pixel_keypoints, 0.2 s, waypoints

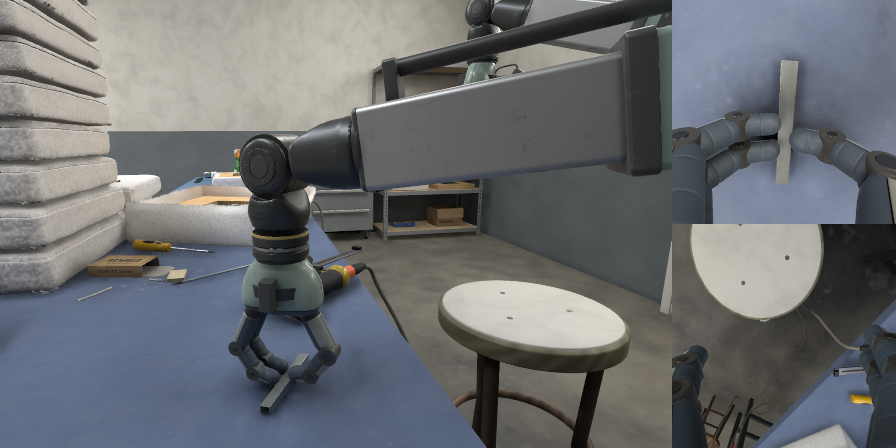R 296 -178 833, 0 98 20, -66 15 -74, 126, tips 0 -75 146, 12 74 147, -12 74 147. L -57 179 456, 1 98 20, 95 5 -29, 6, tips 0 13 129, 12 -10 130, -12 -10 130. Camera 273, -1 -98 -20

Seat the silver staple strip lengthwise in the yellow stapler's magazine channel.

R643282500 L447540503457693504441688501t500498499i500502499m500502499
